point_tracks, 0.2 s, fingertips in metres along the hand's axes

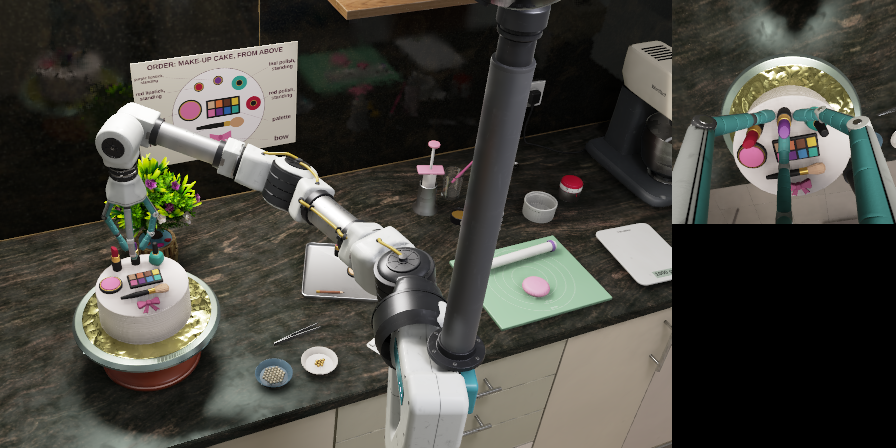R -452 56 1822, -5 78 62, 94 24 -22, 26, tips 0 -19 200, 17 10 200, -17 10 200. Base. Camera 2395, 5 -78 -62
0: (127.2, 205.1, 1.748)
1: (123.8, 245.3, 1.827)
2: (142.1, 250.4, 1.817)
3 thumb: (0.000, -0.019, 0.200)
4 index: (0.017, 0.010, 0.200)
5 middle: (-0.017, 0.010, 0.200)
base: (0.000, 0.000, 0.000)

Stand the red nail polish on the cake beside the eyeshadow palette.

0: (126.4, 197.9, 1.736)
1: (122.8, 238.6, 1.815)
2: (141.4, 243.7, 1.805)
3 thumb: (0.000, -0.019, 0.199)
